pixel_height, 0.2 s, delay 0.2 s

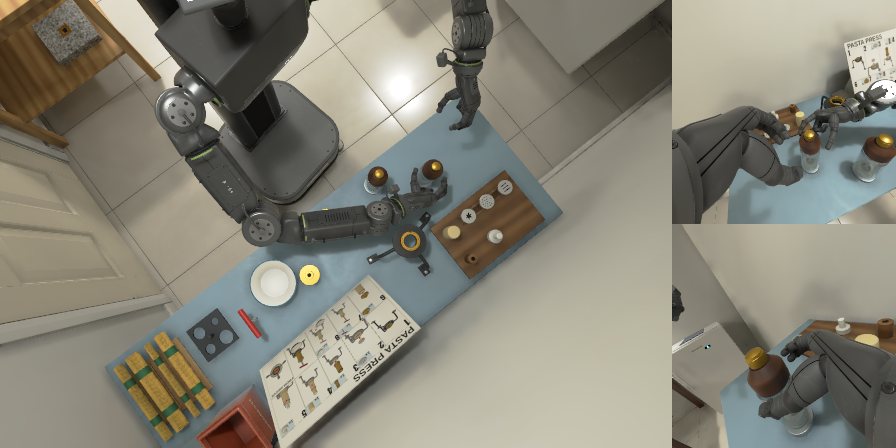R 259 1130 229, 31 42 85, 94 0 -35, 68, tips 13 -1 105, 20 79 105, 5 80 106, -8 34 52, -18 34 47. L 276 1003 349, -39 87 -32, -63 0 78, 40, tips 12 -13 105, 20 -65 105, 5 -66 105, -8 -34 55, -18 -33 50. Base. Camera 1255, 0 100 9, 100 0 0

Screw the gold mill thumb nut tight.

R426194184500500500501t500499500i500500500m500501500r500500504l501499503 L446117252500500500501t500500500i500500500m501500500r500500499l500500500 B500500500
